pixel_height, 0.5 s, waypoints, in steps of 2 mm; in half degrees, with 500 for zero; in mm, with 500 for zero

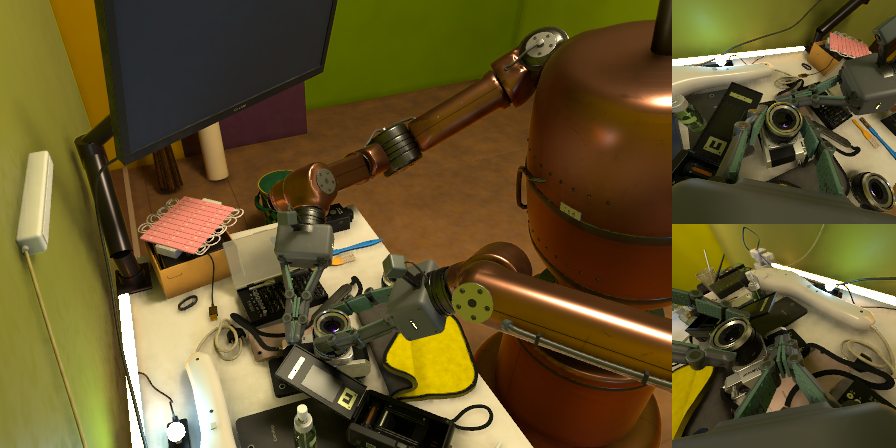R -79 654 572, -10 49 -87, -99 0 11, 0. L -10 614 549, -77 59 23, 29 1 96, 59. Camera 1466, -1 61 80, 100 2 0

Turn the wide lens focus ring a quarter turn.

R293337399503501499500 L335326423501455499491
